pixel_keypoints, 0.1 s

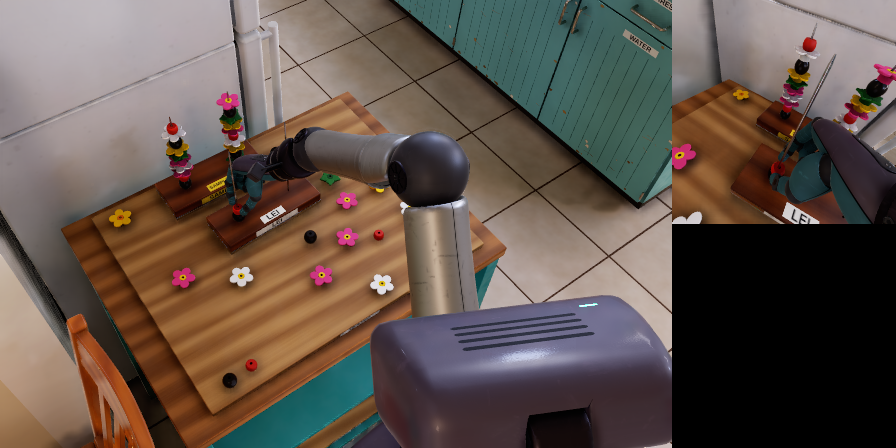R -188 -39 1326, -31 74 60, -70 -60 38, 10, tips 16 29 124, 16 63 126, 6 45 63, -11 43 56, -22 42 51. Base. Camera 1141, 2 -59 -81

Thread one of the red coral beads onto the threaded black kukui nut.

R426388494418474491401447500t500480500i500521500m500497504r501496504l501497503
